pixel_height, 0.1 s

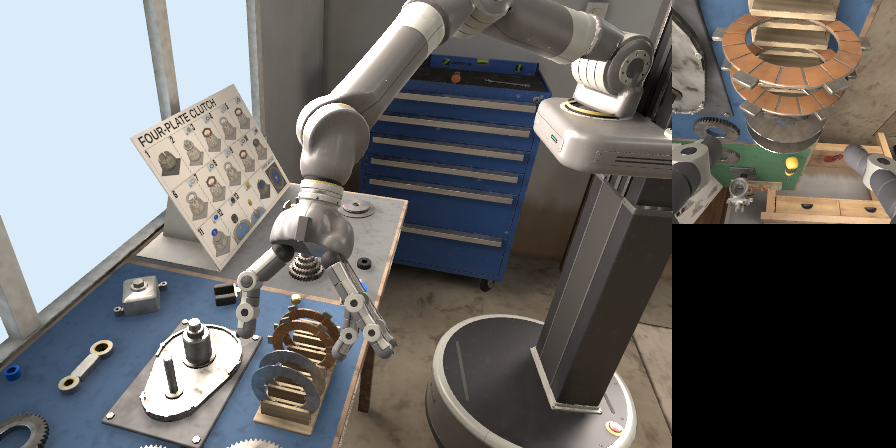R -40 445 466, -15 81 -57, 97 1 -25, 108, tips 0 -67 176, 30 124 158, 0 65 178, -30 123 159. Camera 570, 2 51 86, 100 -4 0

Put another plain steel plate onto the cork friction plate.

R293352092501500504499t500499500i500501499m500500500r500503498
